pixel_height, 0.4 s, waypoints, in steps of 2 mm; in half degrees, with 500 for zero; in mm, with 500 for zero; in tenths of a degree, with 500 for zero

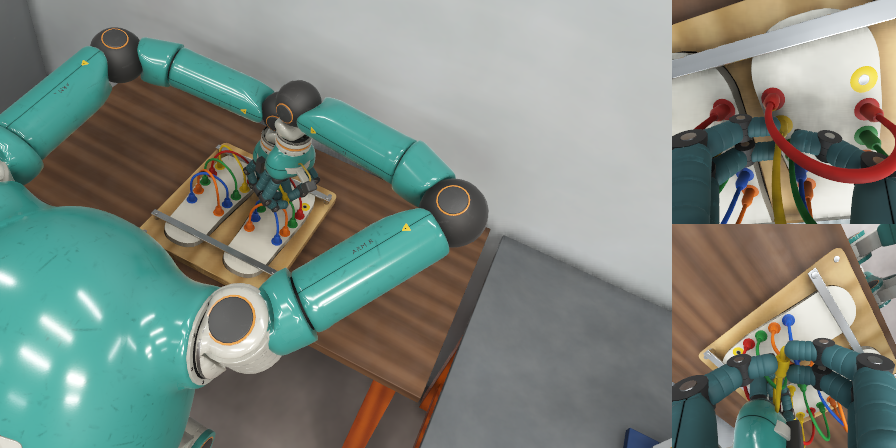R 32 826 733, 0 100 1, -86 0 -51, 5, tips 0 -13 129, 12 9 131, -12 9 130. L -2 927 836, -4 100 4, 74 6 -68, 7, tips 0 14 129, 12 -11 130, -12 -9 130. Base. Camera 1752, 12 76 64, 99 -15 0

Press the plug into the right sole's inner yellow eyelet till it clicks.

R306197461498456499495t500505496i500496497m500494497 L271164448496500496524t500511500i500488501m500486501 B500500500
